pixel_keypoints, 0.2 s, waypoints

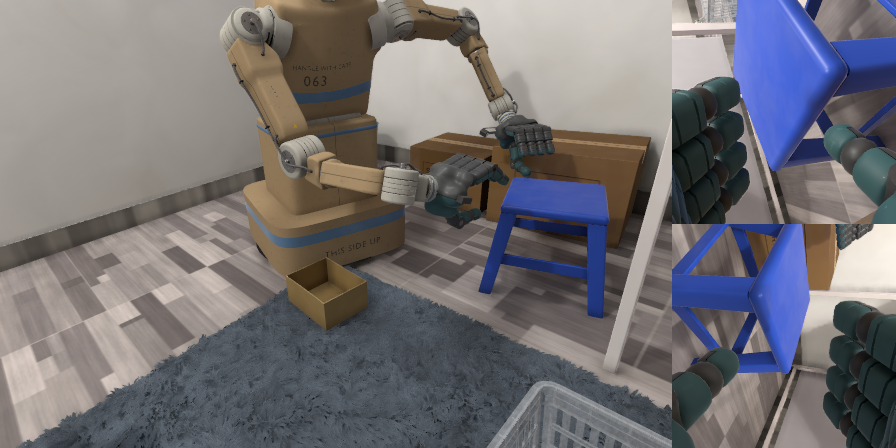R 353 -74 1007, 83 2 56, 22 -93 -29, 74, tips 0 -51 181, 43 48 184, 14 48 184, -14 48 184, -43 48 184. L 618 -205 1301, 10 79 -60, 2 60 80, 65, tips 0 47 180, 43 -44 183, 14 -44 183, -14 -44 183, -43 -44 183. Camera 739, -7 -90 -43

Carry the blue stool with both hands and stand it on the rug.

R608461509633493509646435507t500499500i500500500m500500500r500500500l500500500 L677371506686423510697392504t500501500i500500500m500500500r500500500l500500500
